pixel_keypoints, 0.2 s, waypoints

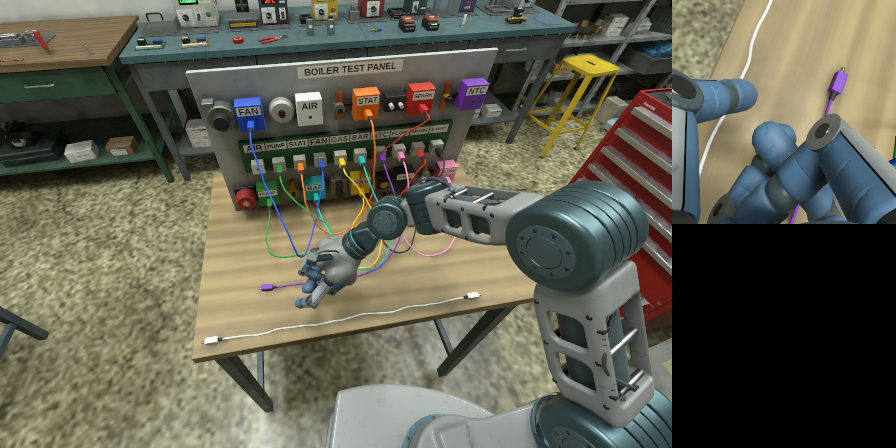R -68 142 682, -64 59 49, 10 -57 82, 6, tips 0 -39 158, -23 0 98, 0 -14 135, -1 0 151. Base. Head 9 50. Camera 697, 0 -65 -76

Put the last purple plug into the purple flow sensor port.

R478549532446605515448589523t500500500i500500500m500504505r504500497 B500500500
